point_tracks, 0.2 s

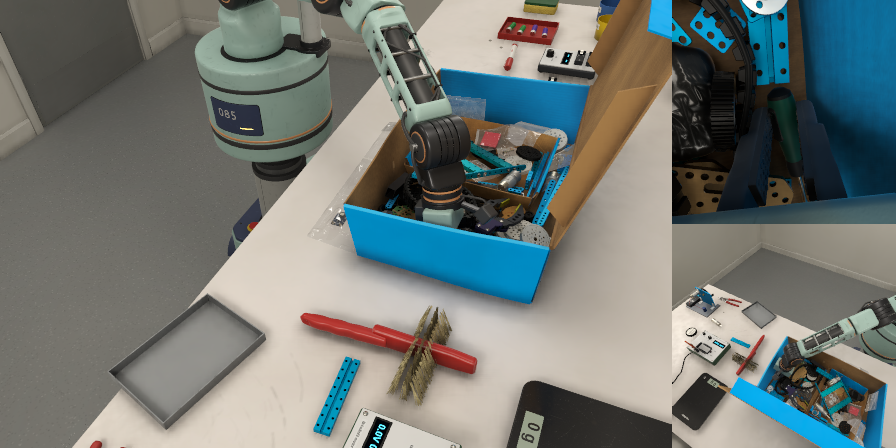R 193 78 1031, 13 90 42, -39 44 -81, 18. Camera 760, -6 -75 -66
0: (442.3, 205.0, 0.981)
1: (448.7, 262.6, 1.046)
2: (443.6, 273.3, 1.016)

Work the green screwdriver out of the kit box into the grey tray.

0: (445.3, 195.7, 0.962)
1: (451.1, 256.2, 1.024)
2: (447.2, 264.4, 1.000)
